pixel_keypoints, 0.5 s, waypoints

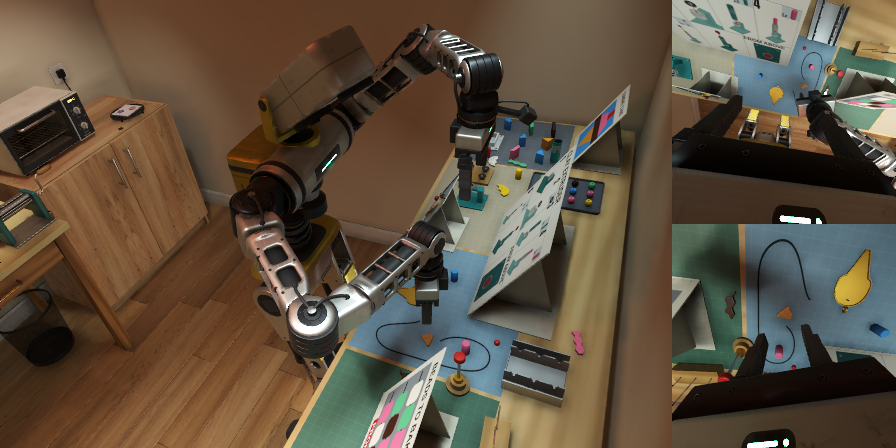R 201 189 1099, 12 76 64, 9 -65 76, 48. L 268 -93 962, 12 76 64, -45 61 -65, 110. Base. Camera 982, -12 -76 -64

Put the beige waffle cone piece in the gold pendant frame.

R588607547589676545588641543 L639346500 B500500500
